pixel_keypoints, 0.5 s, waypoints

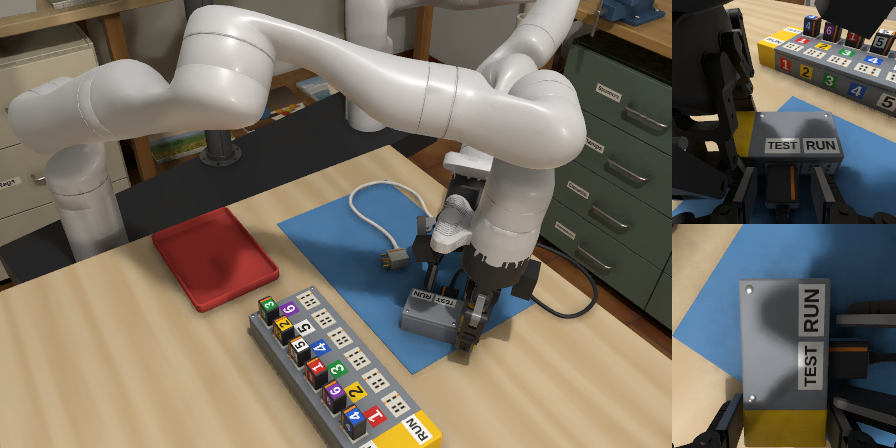R 177 126 812, -8 74 67, 36 -60 71, 58. L 158 79 858, -29 93 -21, -93 -23 27, 42. Camera 653, 0 -76 -65

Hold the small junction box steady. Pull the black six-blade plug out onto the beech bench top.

R657545500629667508638618492 L635466501607582494620588508
